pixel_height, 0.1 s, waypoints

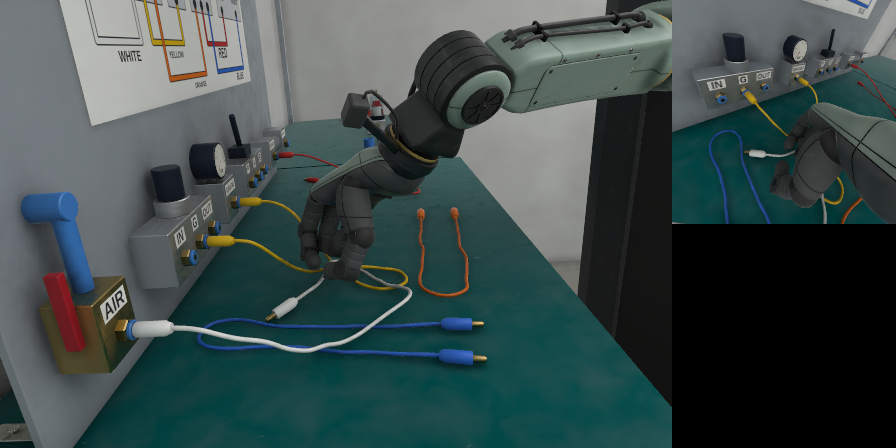R -37 245 502, -33 91 -25, -49 7 87, 10, tips 22 35 129, 23 78 130, 8 52 89, -13 49 79. Base. Camera 280, -3 34 94, 100 8 0

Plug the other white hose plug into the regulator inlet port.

R321276034500500499501t500500500i500501500m500500500r500500500 B500500500
